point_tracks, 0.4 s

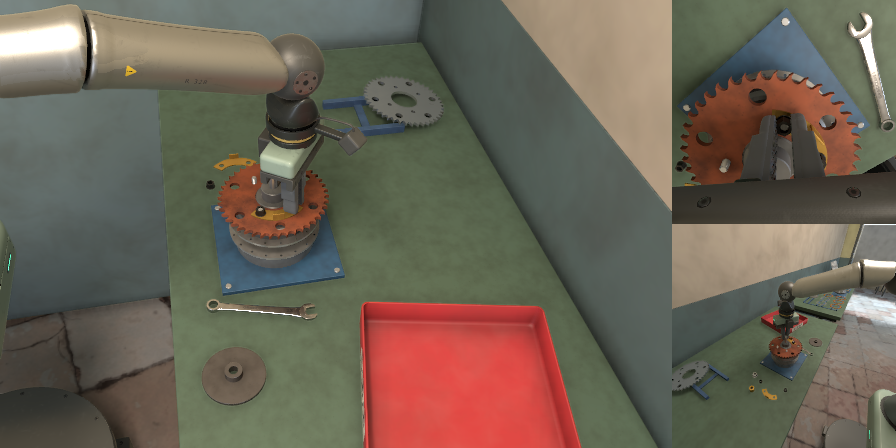R -61 -34 929, -4 69 73, -36 67 -65, 11. Camera 777, 4 -69 -73
0: (292.1, 134.0, 0.842)
1: (297.0, 192.5, 0.939)
2: (288.5, 206.3, 0.919)

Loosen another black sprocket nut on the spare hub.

0: (292.2, 134.1, 0.842)
1: (289.1, 194.9, 0.935)
2: (295.3, 203.6, 0.923)
